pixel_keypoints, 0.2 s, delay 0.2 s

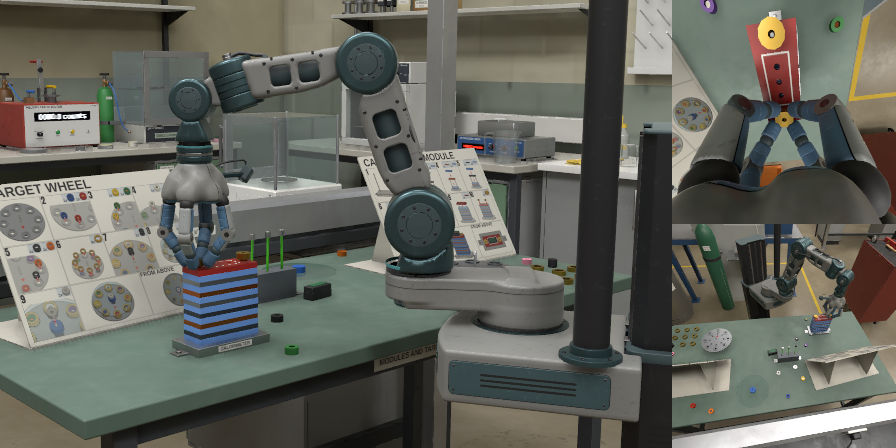R -232 55 1614, -1 99 16, -17 16 -97, 19, tips 0 -19 157, 20 0 157, 0 19 157, -19 0 157. Base. Camera 1342, 1 -99 -16

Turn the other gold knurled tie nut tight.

R360441500367546491354548509t500515492i477500487m500477487r523500486 B500500500
